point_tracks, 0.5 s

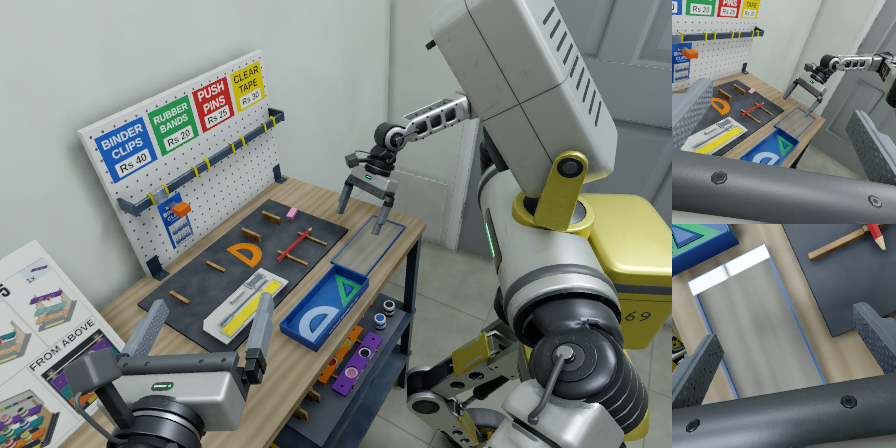R 54 -12 1025, -34 90 26, -70 -43 57, 107. L -133 92 449, 6 -58 81, 99 -9 -14, 110. Base. Camera 712, -5 -77 -63
0: (375.5, 171.8, 0.994)
1: (376.9, 229.6, 0.989)
2: (338.8, 207.3, 1.061)
10: (166.3, 417.1, 0.352)
11: (269.1, 305.5, 0.440)
12: (153.4, 312.9, 0.458)
base: (0.000, 0.000, 0.000)

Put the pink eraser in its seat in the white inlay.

0: (360.4, 164.8, 0.996)
1: (345.8, 219.4, 1.001)
2: (327.7, 193.7, 1.083)
10: (166.2, 417.0, 0.352)
11: (269.0, 305.5, 0.440)
12: (153.3, 312.9, 0.458)
